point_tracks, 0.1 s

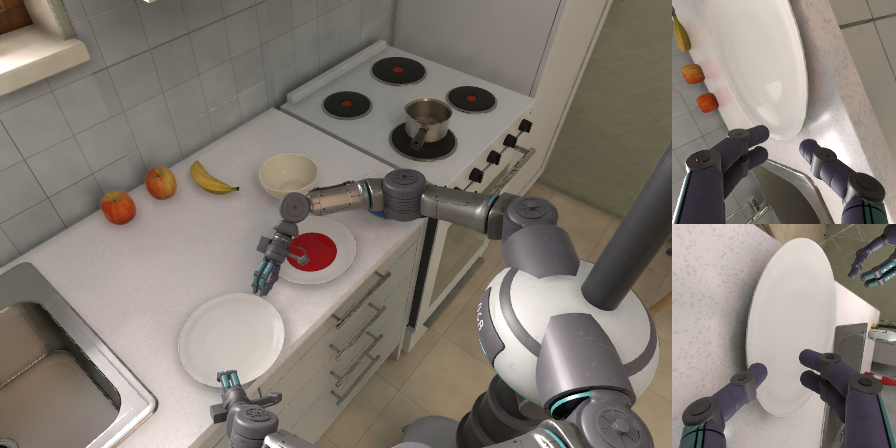R -143 129 925, -35 93 -7, -26 -17 -95, 20, tips 0 -16 96, 8 15 97, -8 15 97. L -185 273 787, -43 -9 90, 1 99 10, 19, tips 0 15 96, 8 -14 97, -8 -14 97. Camera 812, -1 -69 -72
0: (283.8, 231.6, 0.934)
1: (265.9, 289.2, 0.944)
2: (257.7, 288.4, 0.906)
3: (0.000, -0.016, 0.096)
4: (0.008, 0.015, 0.097)
5: (-0.008, 0.015, 0.097)
10: (242.7, 419.4, 0.679)
11: (224.7, 397.4, 0.789)
12: (223.9, 375.2, 0.785)
13: (0.000, 0.015, 0.096)
14: (0.008, -0.014, 0.097)
15: (-0.008, -0.014, 0.097)

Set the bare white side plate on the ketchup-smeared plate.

0: (283.6, 230.9, 0.936)
1: (266.2, 288.5, 0.945)
2: (258.1, 287.8, 0.908)
4: (0.008, 0.016, 0.096)
5: (-0.008, 0.016, 0.096)
10: (242.7, 419.5, 0.679)
11: (224.8, 397.4, 0.789)
12: (224.0, 375.4, 0.785)
13: (0.000, 0.015, 0.097)
